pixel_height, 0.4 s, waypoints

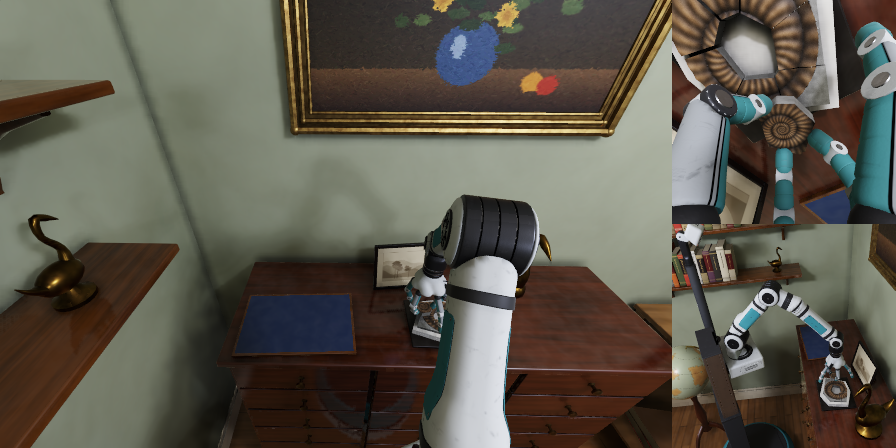R 286 732 598, 0 100 0, -100 0 -2, 47, tips 0 -31 147, 90 -29 145, 19 26 147, -18 26 147, -89 -29 145. Base. Camera 813, 0 56 83, 100 0 0

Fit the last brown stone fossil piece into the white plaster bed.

R443308069500459500486t500511496i501500500m493492496r506492497l499499499 B500500500
